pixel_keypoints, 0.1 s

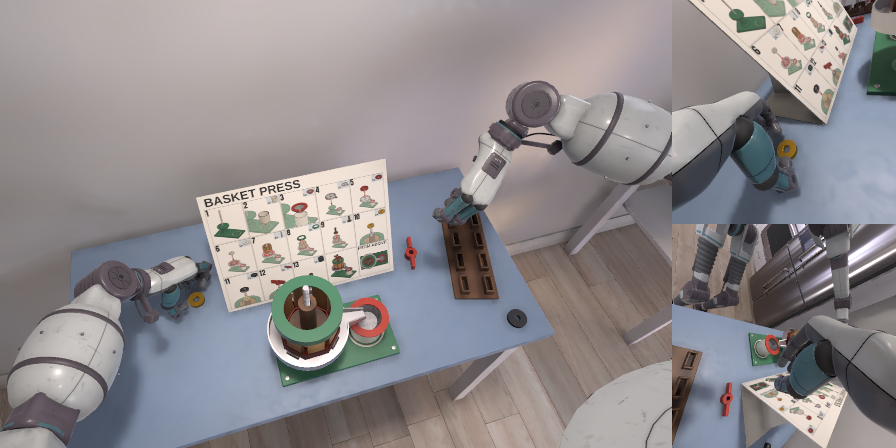R 236 -33 937, -40 40 83, -42 72 -55, 17, tips 21 39 154, 30 77 154, 6 77 155. L -340 174 1079, 10 59 80, -49 73 -48, 27, tips 24 -25 133, 25 -91 135, 8 -54 93. Base. Camera 1018, 3 -56 -83

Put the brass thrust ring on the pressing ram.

R650434500t500500500i500500500m500500500 L340573510352624508367596511t500500500i500500500m500500501 B500500500
